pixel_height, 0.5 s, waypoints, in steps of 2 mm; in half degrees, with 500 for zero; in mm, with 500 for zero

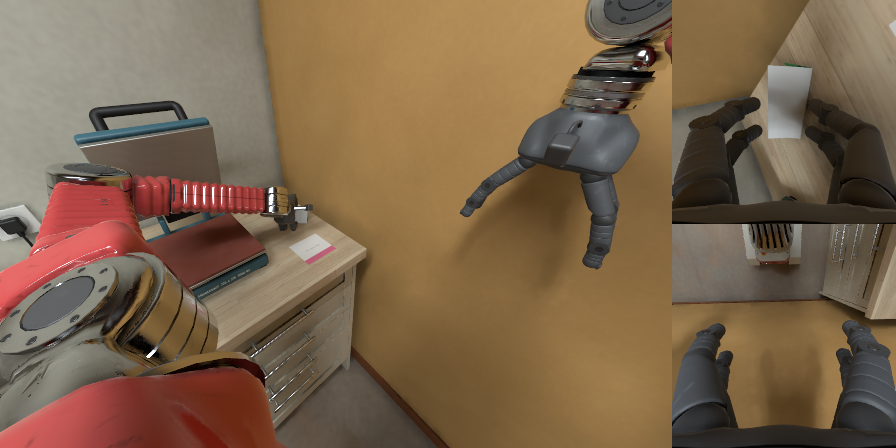R 268 193 271, 0 100 0, -67 0 74, 126, tips 18 -74 147, 18 74 147, -18 74 147, -18 -74 147. L -163 462 715, -1 64 77, 2 77 -64, 53, tips 19 34 146, 18 -34 147, -18 -35 147, -18 35 147. Camera 1420, 0 58 82, 100 0 0

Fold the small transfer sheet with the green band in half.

R526224613 L289214482496474475501t500500500i500499500m500500500r500500500
